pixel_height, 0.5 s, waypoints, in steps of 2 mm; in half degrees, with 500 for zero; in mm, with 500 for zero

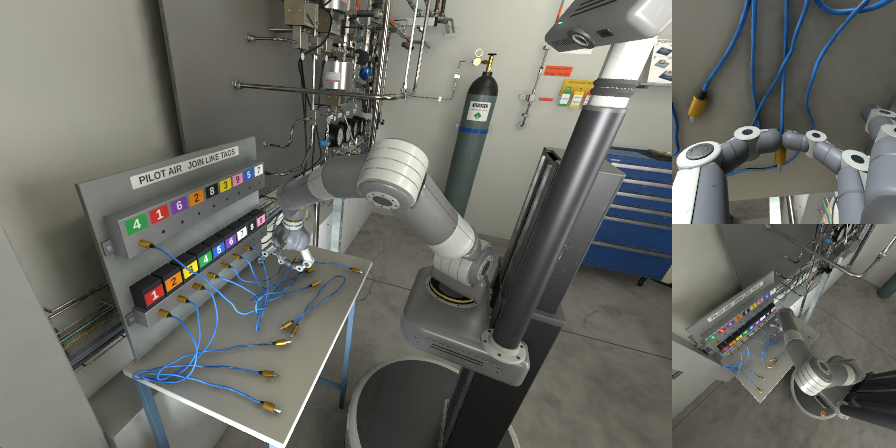R -117 588 845, -7 98 17, -94 -12 33, 0, tips 0 -14 158, 30 97 175, 0 7 160, -30 97 175. Camera 1353, 3 45 89, 100 -6 0

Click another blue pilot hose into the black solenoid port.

R301246413492482510500t500509495i500497501m500486492r500497501
